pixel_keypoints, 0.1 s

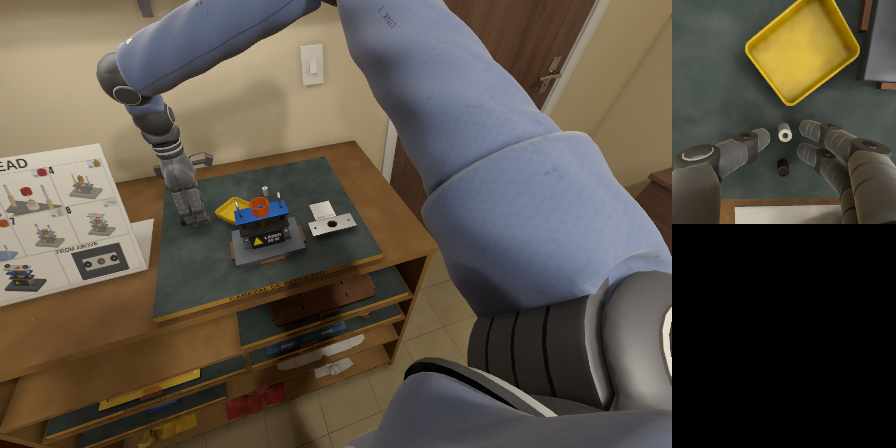R -375 -33 802, 5 75 66, 33 61 -72, 33, tips 0 -28 177, 15 27 178, -15 27 178. Base. Camera 587, 0 -71 -70

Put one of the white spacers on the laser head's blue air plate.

R345426502363474498363489506t500503499i500498499m500498499 B500500500
